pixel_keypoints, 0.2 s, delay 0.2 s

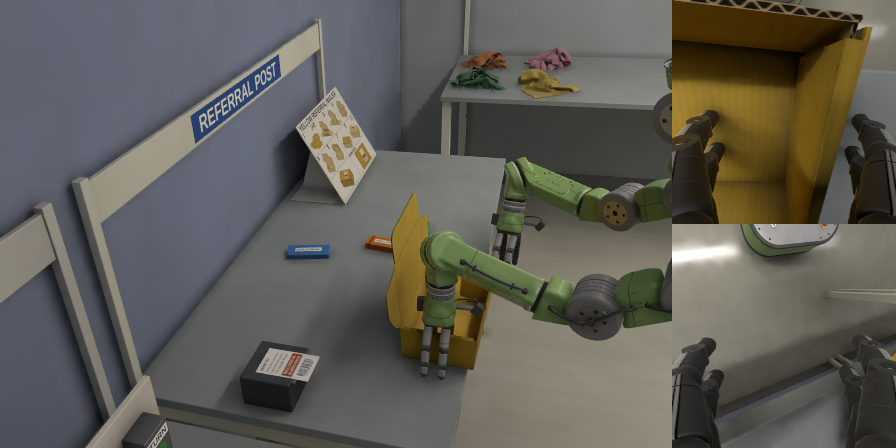R 467 110 1751, -12 98 18, -42 11 -90, 126, tips 19 -74 146, 18 74 147, -18 67 150, -18 -74 147. L 226 282 1398, 3 90 44, -28 43 -86, 126, tips 19 74 147, 18 -72 148, -18 -71 148, -18 74 147. Base. Camera 1763, -6 -87 -49

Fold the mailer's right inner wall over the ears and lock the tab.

R673468459667523467661541464t500499500i500499500m500511495r500499500 L603628508597724504605674500t500500500i500516505m500511503r500500500 B500500500
